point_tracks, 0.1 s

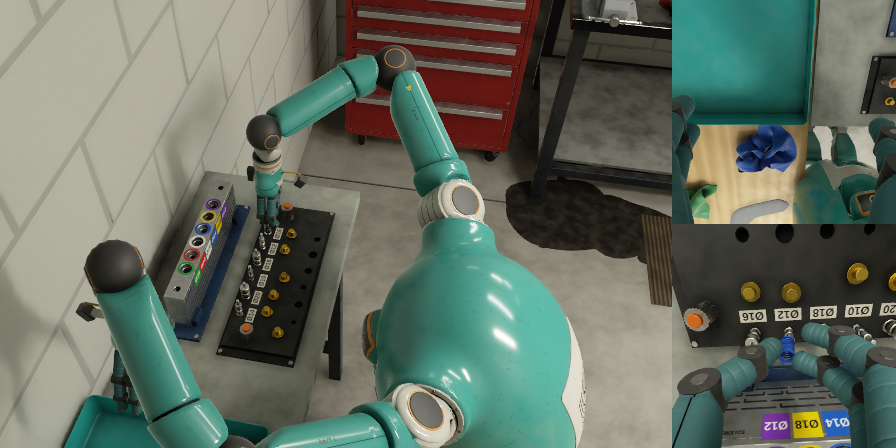R -141 -22 1626, 1 69 73, -19 72 -67, 10, tips 0 -10 146, 12 21 146, -12 13 145. L -286 213 1116, 0 67 74, 24 -72 65, 126, tips 0 75 145, 12 -74 147, -12 -74 147. Base. Camera 1305, -1 -67 -74
0: (267.7, 173.7, 1.539)
1: (273.7, 208.5, 1.636)
2: (270.3, 218.0, 1.616)
3: (0.000, -0.010, 0.146)
4: (0.012, 0.021, 0.146)
5: (-0.012, 0.013, 0.145)
10: (132.1, 316.8, 1.027)
11: (167.4, 322.9, 1.164)
12: (128.3, 403.5, 1.069)
13: (0.000, 0.075, 0.145)
14: (0.012, -0.074, 0.147)
15: (-0.012, -0.074, 0.147)
base: (0.000, 0.000, 0.000)

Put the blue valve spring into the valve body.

0: (243.6, 171.0, 1.517)
1: (250.2, 208.0, 1.611)
2: (247.8, 214.4, 1.598)
3: (0.000, -0.005, 0.144)
5: (-0.012, 0.007, 0.142)
